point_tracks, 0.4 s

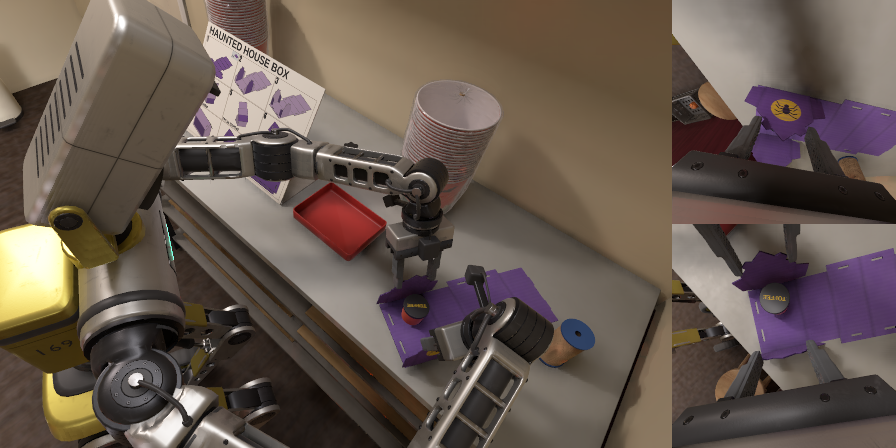R 190 199 648, -15 34 93, 95 -20 23, 61. L 153 102 722, 3 83 56, 95 -19 23, 61. Base. Camera 716, 6 -62 -78
0: (479.5, 333.0, 0.537)
1: (423.3, 343.7, 0.639)
2: (464.3, 331.3, 0.658)
10: (419.6, 224.7, 0.655)
11: (432.5, 271.2, 0.731)
12: (394.7, 280.6, 0.713)
base: (0.000, 0.000, 0.000)

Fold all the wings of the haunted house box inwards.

0: (488.4, 358.2, 0.529)
1: (423.0, 386.9, 0.614)
2: (490.3, 364.7, 0.644)
10: (410.4, 216.0, 0.684)
11: (428.0, 249.9, 0.786)
12: (370.7, 263.3, 0.756)
